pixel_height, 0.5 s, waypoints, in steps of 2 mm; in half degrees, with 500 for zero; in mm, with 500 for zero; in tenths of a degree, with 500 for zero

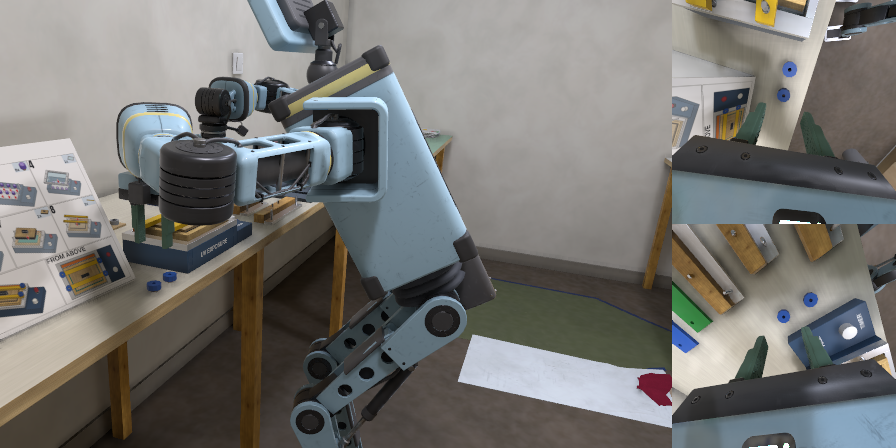R -303 339 1415, 0 100 0, 78 0 -62, 48. L -319 346 966, -1 100 0, 94 1 -34, 49. Base. Camera 1250, 2 29 96, 100 -6 0

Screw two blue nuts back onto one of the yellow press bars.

R213201428500498500497 L153260430500497500498 B500500500
